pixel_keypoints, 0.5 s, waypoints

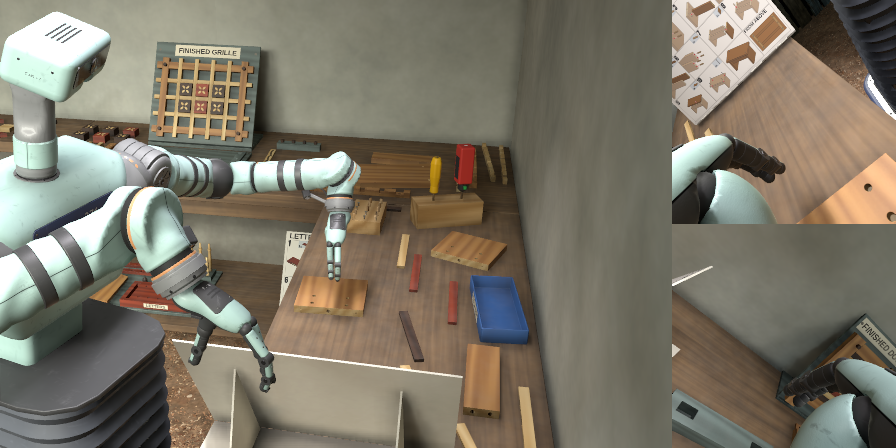R -124 170 909, -2 91 41, 91 18 -36, 81, tips 13 -10 103, 18 89 104, 3 90 105. L -6 87 1707, -2 85 52, -1 -52 85, 81, tips 13 11 103, 17 -87 105, 3 -90 105. Base. Camera 893, 2 -91 -41

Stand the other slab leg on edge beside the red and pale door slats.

R389582497358700498431732498t500500500i500500500m500500500 L497488499t500500500i500499500m500500500 B501520504
